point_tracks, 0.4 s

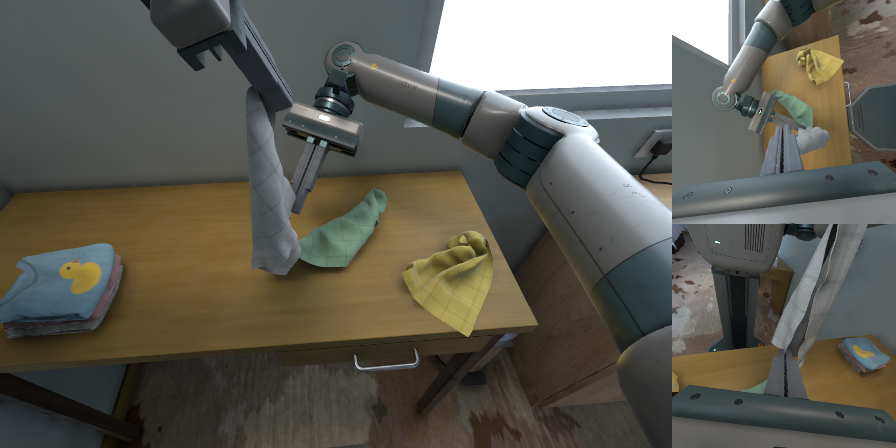R -71 -31 553, -35 93 -10, -93 -34 12, 2. L -66 -150 382, 28 29 92, 17 93 -34, 2. Base. Head -5 49. Camera 1420, 0 -66 -75
0: (318.5, 139.9, 0.565)
1: (298.8, 206.6, 0.552)
2: (286.9, 202.3, 0.554)
10: (215.1, 0.7, 0.272)
11: (279.0, 101.9, 0.379)
12: (277.0, 87.0, 0.386)
base: (0.000, 0.000, 0.000)
head: (-0.081, 0.851)

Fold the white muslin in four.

0: (320.0, 138.4, 0.561)
1: (299.5, 205.5, 0.550)
2: (288.5, 201.4, 0.553)
10: (204.0, -2.5, 0.271)
11: (271.5, 99.6, 0.377)
12: (269.2, 86.3, 0.384)
head: (-0.082, 0.851)
